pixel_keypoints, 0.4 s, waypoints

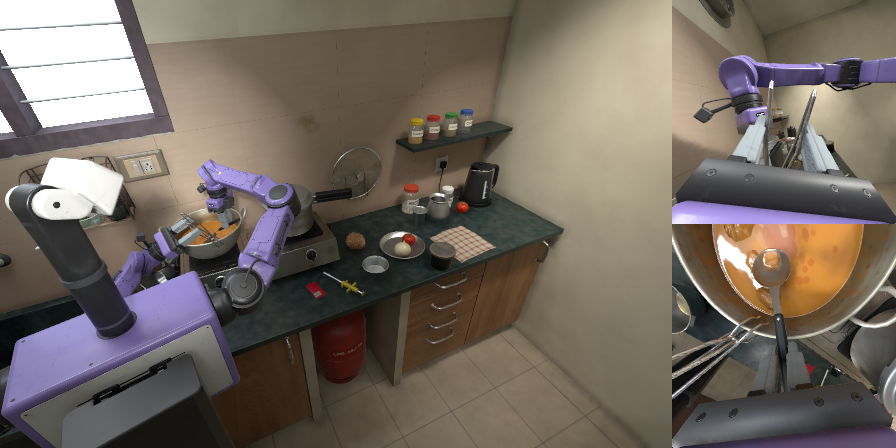R -415 -2 1228, 7 84 54, 32 -54 78, 14. L -480 7 1087, 79 -60 12, 59 69 -42, 49. Base. Camera 974, -5 -83 -55

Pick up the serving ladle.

R382453498389497501393493492 L327534500361511502355493498 B500500500
